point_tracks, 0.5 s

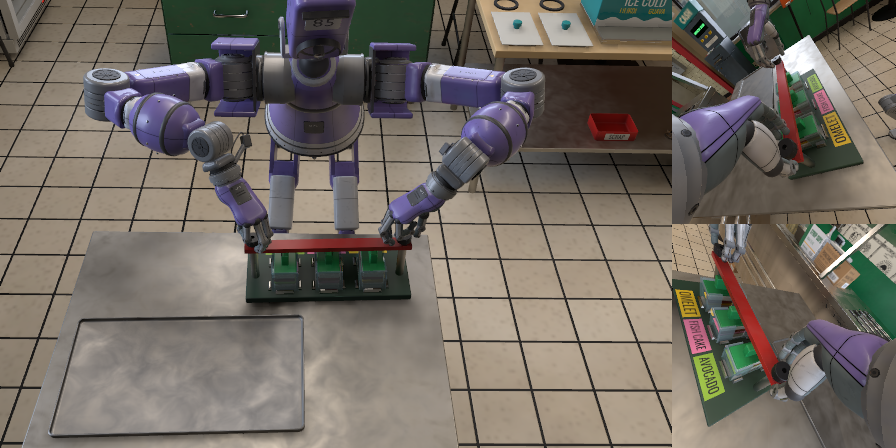R -174 27 1477, -3 71 70, 65 55 -52, 44, tips 15 17 125, 24 76 126, 6 76 126, -10 41 66. L 143 23 1493, -2 71 70, 96 -18 20, 44, tips 15 -17 125, 23 -76 126, 6 -76 126, -10 -40 65. Base. Camera 2019, 3 -71 -70
0: (249.0, 193.5, 1.393)
1: (243.1, 227.4, 1.494)
2: (261.0, 244.5, 1.460)
3: (0.015, 0.017, 0.125)
4: (0.024, 0.076, 0.126)
5: (0.006, 0.076, 0.126)
6: (-0.010, 0.041, 0.066)
10: (407.9, 191.6, 1.409)
11: (416.8, 231.1, 1.500)
12: (388.5, 236.5, 1.487)
13: (0.015, -0.017, 0.125)
14: (0.023, -0.076, 0.126)
15: (0.006, -0.076, 0.126)
16: (-0.010, -0.040, 0.065)
base: (0.000, 0.000, 0.000)

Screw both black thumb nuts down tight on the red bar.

0: (248.8, 193.7, 1.392)
1: (236.6, 236.4, 1.475)
2: (267.3, 235.8, 1.479)
5: (0.006, 0.077, 0.126)
6: (-0.010, 0.040, 0.066)
10: (408.1, 191.9, 1.409)
11: (407.2, 224.1, 1.515)
12: (398.0, 243.9, 1.473)
15: (0.006, -0.075, 0.125)
